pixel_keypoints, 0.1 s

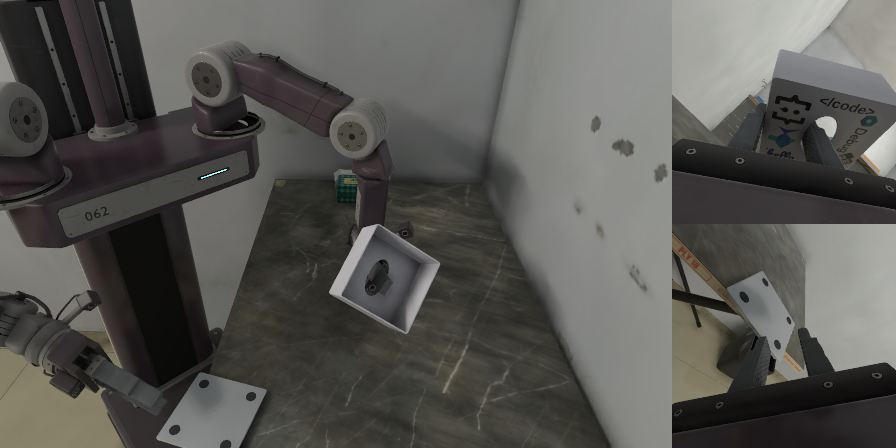R -265 257 646, 90 43 -10, 18 -56 -81, 38. L 96 106 682, 12 24 -96, -83 -51 -23, 44. Camera 611, 0 -84 -55

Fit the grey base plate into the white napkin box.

R250707508322769505315754506 L544563500549590502574614498
